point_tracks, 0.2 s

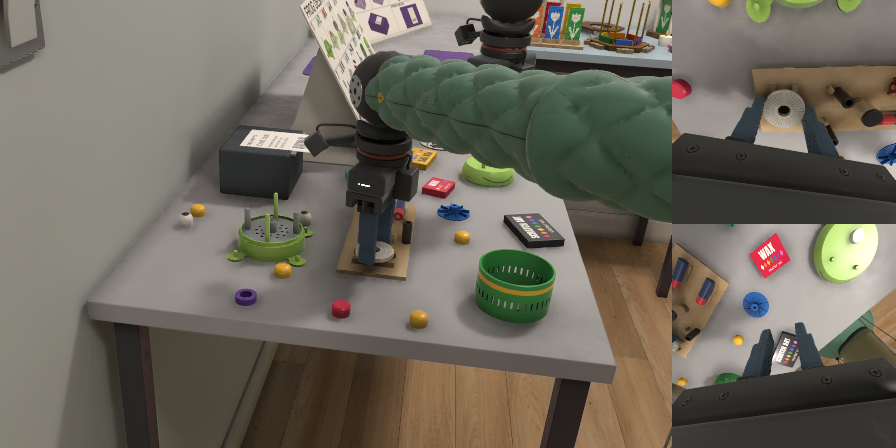R 231 -131 1075, -4 89 45, 72 -29 64, 28. L 51 27 942, -5 89 45, 40 -39 83, 48. Camera 474, 4 -89 -45
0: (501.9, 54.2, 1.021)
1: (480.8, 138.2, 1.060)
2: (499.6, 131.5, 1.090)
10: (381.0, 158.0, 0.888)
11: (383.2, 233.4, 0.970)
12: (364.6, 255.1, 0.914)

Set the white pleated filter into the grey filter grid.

0: (501.8, 54.2, 1.022)
1: (480.7, 138.2, 1.060)
2: (499.5, 131.5, 1.090)
10: (371.4, 137.7, 0.881)
11: (374.5, 216.2, 0.960)
12: (355.1, 235.2, 0.909)
